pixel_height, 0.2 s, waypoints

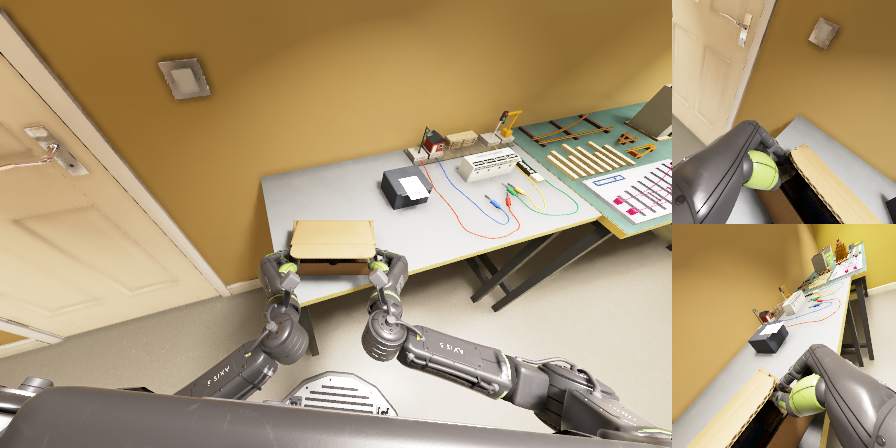R 91 534 328, -42 42 81, 89 1 45, 0, tips 16 34 125, 17 49 125, 7 45 63, -10 43 55, -22 42 51. L -100 528 322, 40 43 81, 89 1 -45, 0, tips 16 -39 125, 16 -54 126, 6 -45 63, -10 -43 56, -22 -42 51. Base. Head 5 52. Camera 618, 0 79 61, 100 0 0

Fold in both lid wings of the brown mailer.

R371251082499498500501t499519494i502487495m500499500r500500500l500500500 L294252088499501500500t500484494i503517493m500500500r500500500l500500500 B500500500
